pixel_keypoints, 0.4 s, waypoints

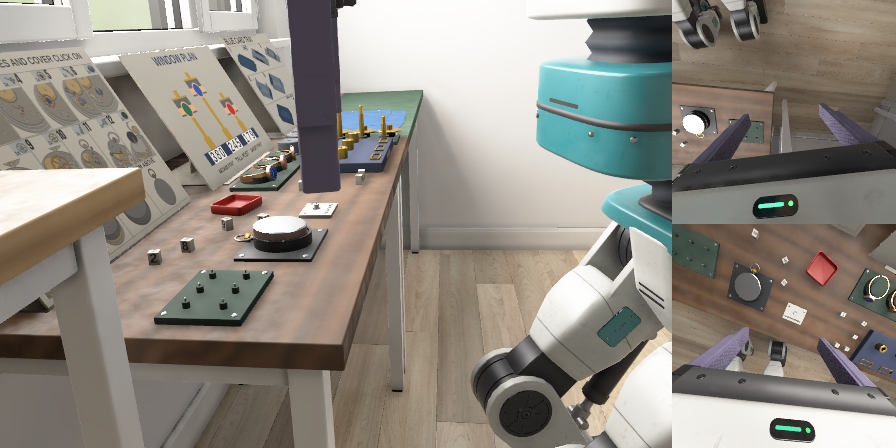R -11 -177 864, 6 95 30, -7 -30 95, 128. L -15 -54 462, 6 95 31, 7 30 -95, 128. Base. Camera 272, -6 -95 -31

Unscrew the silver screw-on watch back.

R486178498495321498489304498 L468144498485427498477369498 B500500422
